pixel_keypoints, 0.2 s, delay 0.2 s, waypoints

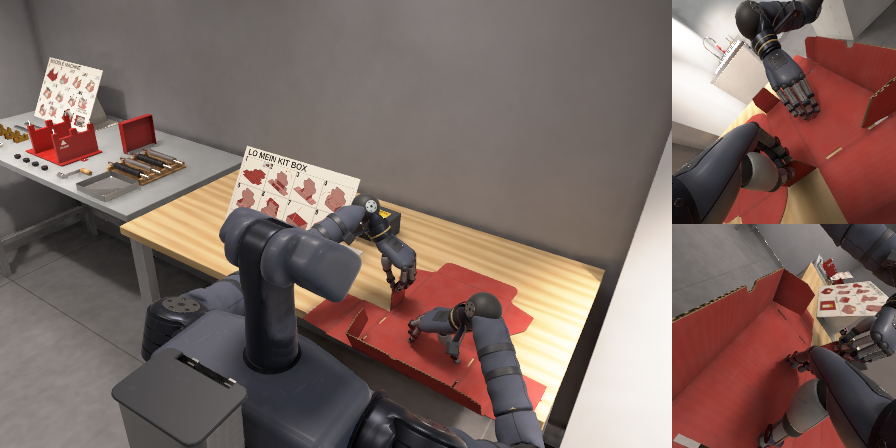R 233 296 1270, 11 74 66, -80 -32 50, 96, tips 15 -13 123, 21 106 124, 4 107 125, -12 107 122, -28 104 102. L 156 159 1381, 4 82 56, -80 -31 52, 1, tips 15 -39 125, 21 -55 125, 4 -55 125, -13 -53 122, -28 -54 109. Base. Camera 1696, 2 -87 -50

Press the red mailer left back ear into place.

R595640504616702504576672501t501501501i501501500m500499501r500500500l500501500 L552546483554592493558594495t504467484i499515493m500508496r501505498l500502500 B500500500
